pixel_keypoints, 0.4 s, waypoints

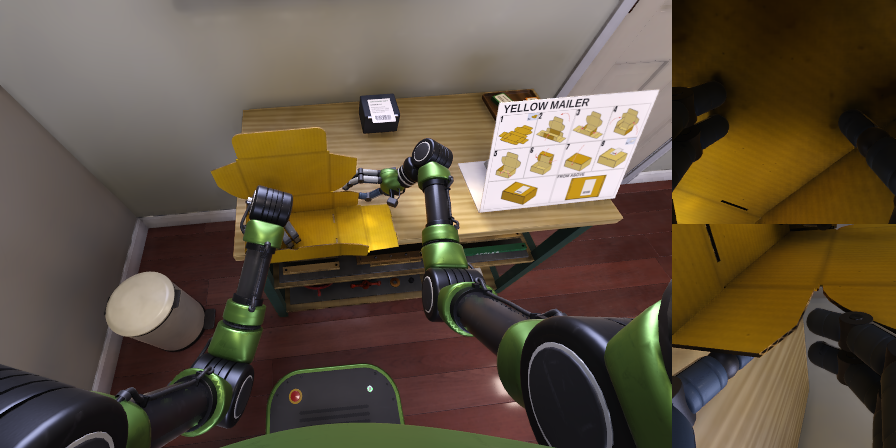R 40 -98 870, -96 13 24, -27 -50 -82, 29, tips 0 -24 145, 12 22 146, -12 22 146. L -143 17 852, 14 45 88, -59 -68 43, 70, tips 0 44 146, 12 -43 147, -12 -43 147. Base. Head -5 59. Camera 759, 0 -52 -86

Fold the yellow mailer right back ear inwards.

R550465457508479468503461459t500500500m500500500 L434480514439494513457530508t500503501i500504501m500500500 B500500500
